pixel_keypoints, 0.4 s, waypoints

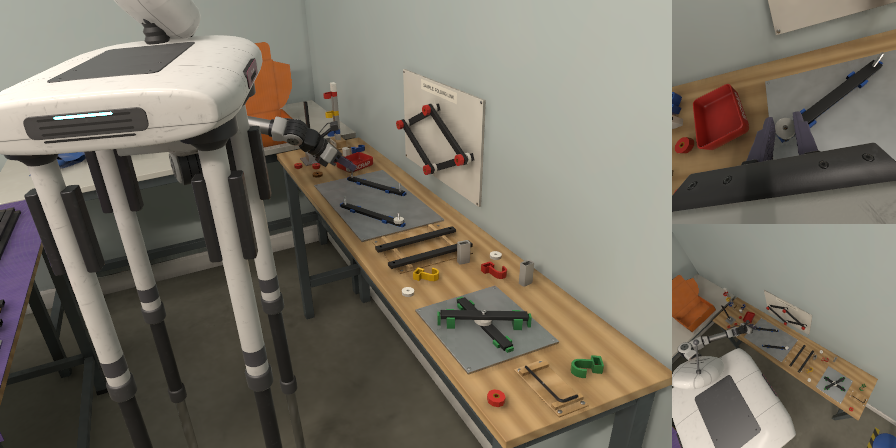R 47 -193 1775, 77 40 49, 33 41 -85, 26. Base. Camera 723, -9 -88 -47

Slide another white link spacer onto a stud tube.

R486388502514411496516414508 B500500500
